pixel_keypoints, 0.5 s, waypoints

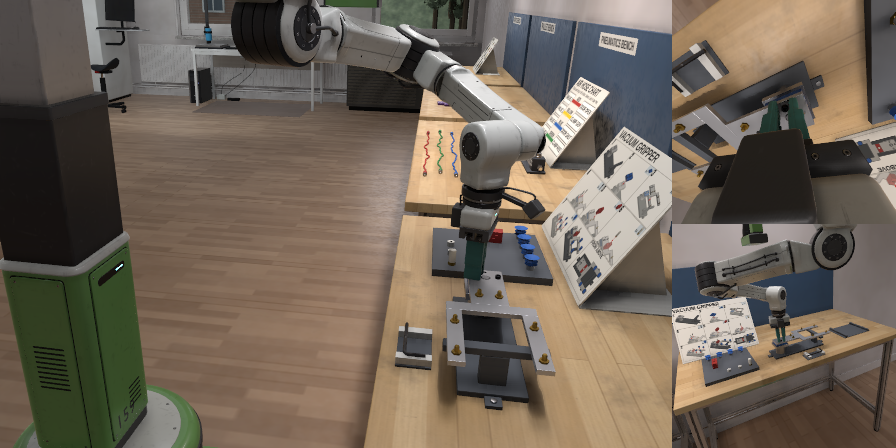R 243 80 1020, -2 93 36, 40 -32 86, 16. Base. Camera 528, 2 -93 -36

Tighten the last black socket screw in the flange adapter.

R643469501645571503628561497 B500500500
